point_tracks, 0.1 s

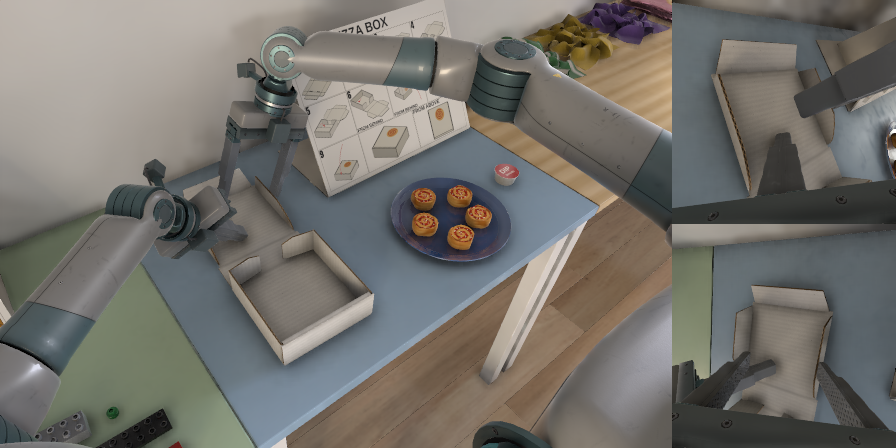R -158 -62 915, -31 80 52, 76 -12 63, 99. L -179 17 915, 33 13 94, 78 -59 -19, 0. Base. Camera 1421, 1 -70 -71
0: (264.6, 130.9, 0.852)
1: (219.7, 191.7, 0.877)
2: (276.5, 187.0, 0.952)
10: (199.8, 223.7, 0.802)
11: (241.7, 229.0, 0.913)
12: (233.6, 235.4, 0.917)
base: (0.000, 0.000, 0.000)

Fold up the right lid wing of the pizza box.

0: (265.0, 138.2, 0.862)
1: (214.4, 195.2, 0.875)
2: (270.3, 196.2, 0.956)
10: (201.6, 227.0, 0.810)
11: (242.9, 232.6, 0.920)
12: (234.6, 239.1, 0.924)
